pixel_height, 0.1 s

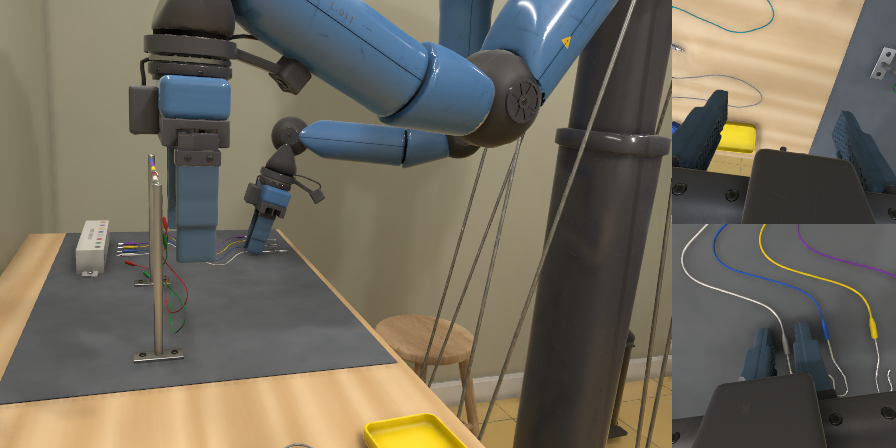R -141 303 1068, -27 96 -10, -34 0 94, 20. L -115 120 459, 0 100 0, -33 0 94, 94. Base. Camera 319, 1 23 97, 100 -6 0

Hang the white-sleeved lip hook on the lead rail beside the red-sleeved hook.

R253244015500500500480 L188228199 B500500500
